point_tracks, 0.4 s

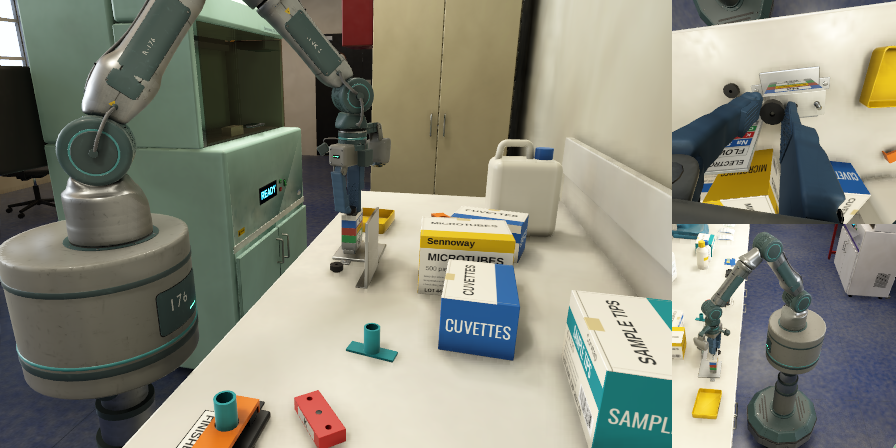R 39 -40 1073, 2 95 30, 61 -25 75, 28. Camera 399, -1 -95 -30
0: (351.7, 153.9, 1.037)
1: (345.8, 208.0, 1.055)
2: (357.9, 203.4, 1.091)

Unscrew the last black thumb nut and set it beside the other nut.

0: (345.8, 153.5, 1.038)
1: (348.9, 207.3, 1.056)
2: (343.2, 203.2, 1.092)
